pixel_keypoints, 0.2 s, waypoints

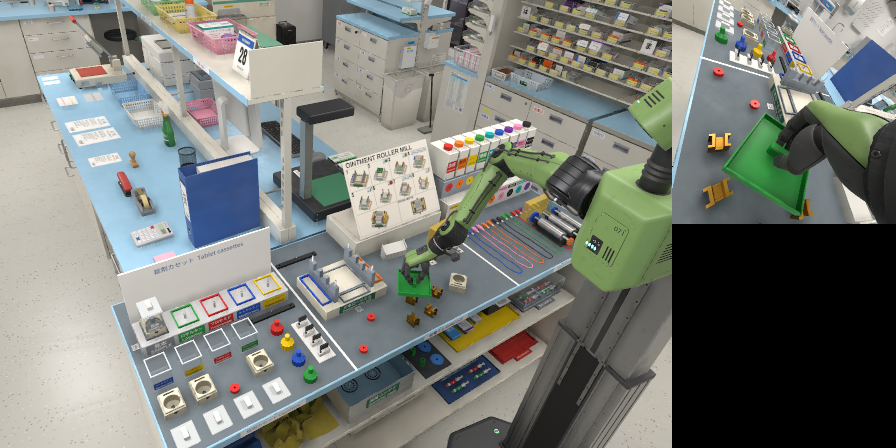R 263 189 1643, -3 81 59, -100 -5 1, 7, tips 15 34 124, 23 56 125, 6 55 125, -10 43 56. Base. Camera 1209, 5 -81 -58

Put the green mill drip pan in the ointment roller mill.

R578533484575574486569573487t500515495i499493498m500491495r500499500 B500500500
